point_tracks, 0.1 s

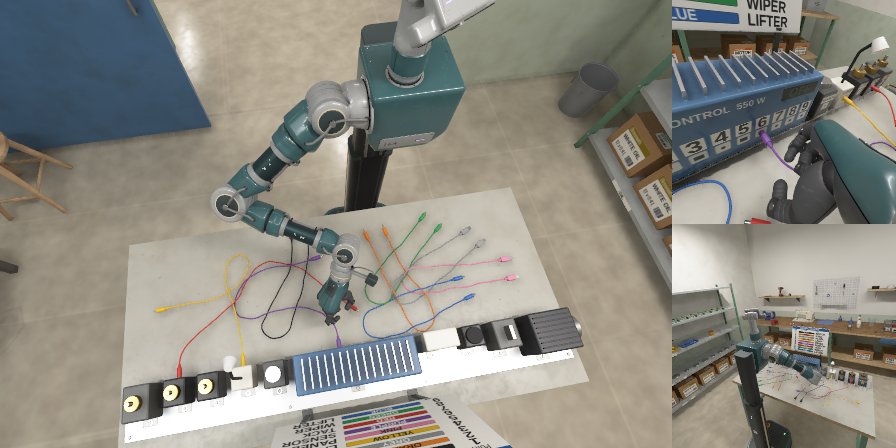R 20 263 1038, 28 61 74, -69 67 -29, 13, tips 18 27 106, 18 66 108, 7 44 74, -10 40 66, -21 39 59. Base. Camera 1142, 1 -39 -92
0: (330.1, 293.9, 0.949)
1: (345.7, 308.8, 1.043)
2: (338.1, 317.1, 1.033)
3: (0.018, 0.027, 0.106)
4: (0.018, 0.066, 0.108)
5: (0.007, 0.044, 0.074)
6: (-0.010, 0.040, 0.066)
7: (-0.021, 0.039, 0.059)
base: (0.000, 0.000, 0.000)

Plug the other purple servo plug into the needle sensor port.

0: (330.7, 287.6, 0.952)
1: (347.5, 300.6, 1.048)
2: (341.3, 309.9, 1.037)
7: (-0.022, 0.040, 0.059)
